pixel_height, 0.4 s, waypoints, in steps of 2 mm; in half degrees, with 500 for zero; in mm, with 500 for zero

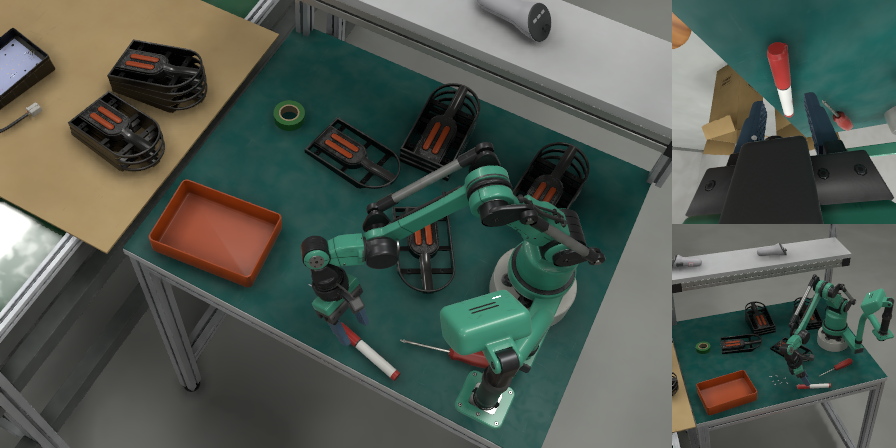R 61 1262 543, 35 88 -31, 65 1 76, 38. Camera 2063, 2 86 51, 100 -3 0

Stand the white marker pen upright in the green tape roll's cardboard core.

R362345383498505496500
